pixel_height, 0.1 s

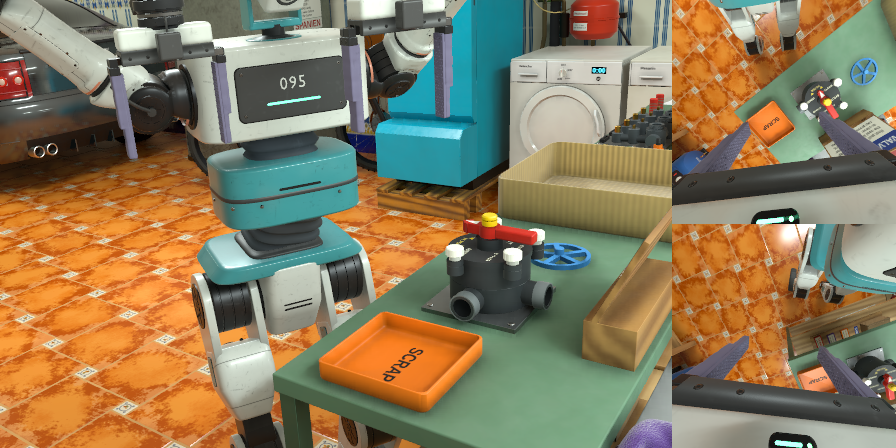R -248 221 1021, 0 100 0, 92 0 40, 128. L 78 202 1001, 0 100 0, 91 0 42, 128. Camera 528, -2 34 94, 100 7 0

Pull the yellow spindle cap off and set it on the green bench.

R179141308500500500500 L421130300500490500500
